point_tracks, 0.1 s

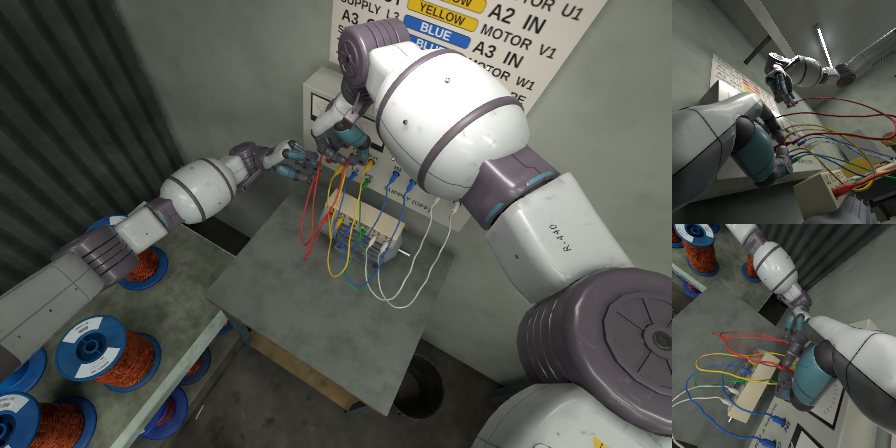R 30 -131 695, 35 57 74, -80 -22 55, 0, tips 25 44 134, 27 70 135, 9 56 79. L -40 -126 838, 89 45 0, -23 47 85, 0, tips 24 -44 133, 27 -70 135, 9 -55 79. Base. Camera 879, 8 -53 -85
0: (328.5, 115.6, 0.606)
1: (353.2, 162.0, 0.689)
2: (345.4, 160.8, 0.701)
3: (0.025, 0.044, 0.134)
4: (0.027, 0.070, 0.135)
5: (0.009, 0.056, 0.079)
10: (277.5, 153.2, 0.838)
11: (318.5, 176.3, 0.847)
12: (320.0, 171.7, 0.830)
13: (0.024, -0.044, 0.133)
14: (0.027, -0.070, 0.135)
15: (0.009, -0.055, 0.079)
base: (0.000, 0.000, 0.000)

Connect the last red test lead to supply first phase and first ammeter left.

0: (330.1, 114.7, 0.611)
1: (354.6, 160.5, 0.695)
2: (346.9, 159.4, 0.706)
3: (0.026, 0.049, 0.132)
4: (0.028, 0.066, 0.133)
10: (279.9, 152.9, 0.840)
11: (320.8, 176.0, 0.849)
12: (322.4, 171.4, 0.832)
13: (0.025, -0.049, 0.130)
14: (0.028, -0.066, 0.133)
